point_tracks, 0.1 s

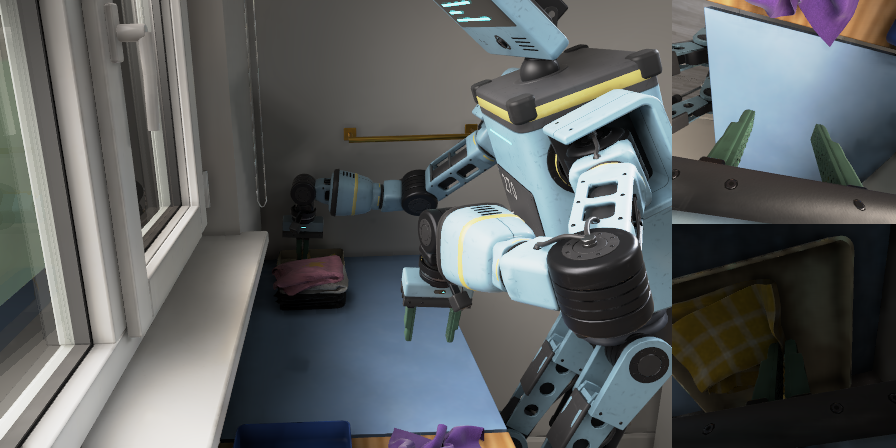R -95 95 1766, -4 90 43, -100 -3 -4, 4. L 160 187 1072, -5 86 51, -100 -4 -4, 61. Base. Camera 1416, -3 -95 -30
0: (302.2, 218.1, 1.714)
1: (305.6, 256.6, 1.766)
2: (297.0, 256.3, 1.765)
10: (437.7, 275.1, 1.011)
11: (405.0, 331.2, 1.071)
12: (451.5, 332.7, 1.074)
base: (0.000, 0.000, 0.000)

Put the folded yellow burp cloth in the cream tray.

0: (296.1, 220.5, 1.717)
1: (301.5, 258.8, 1.769)
2: (292.2, 258.8, 1.768)
10: (437.7, 275.2, 1.010)
11: (405.0, 331.3, 1.070)
12: (451.5, 332.7, 1.073)
